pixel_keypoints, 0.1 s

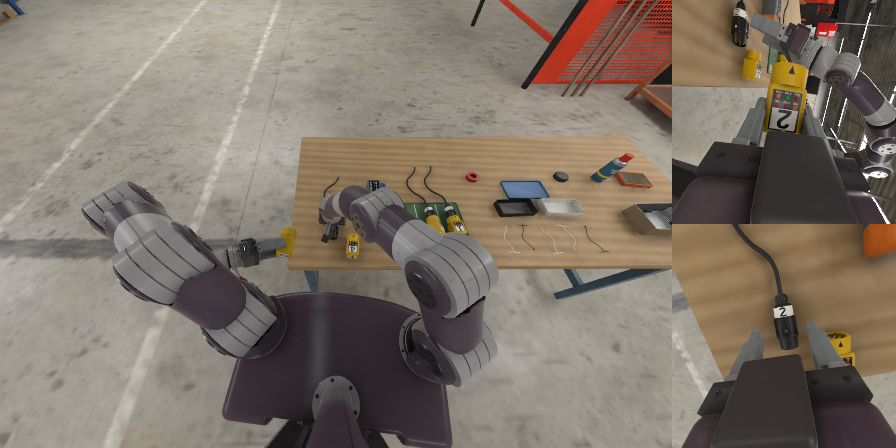R -11 -6 902, 2 21 98, 100 7 -3, 64. L -176 73 719, 90 -19 39, 26 -48 -84, 49. Camera 1692, 0 -52 -85

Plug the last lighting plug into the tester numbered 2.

R495487521 L405546500445527506444538495
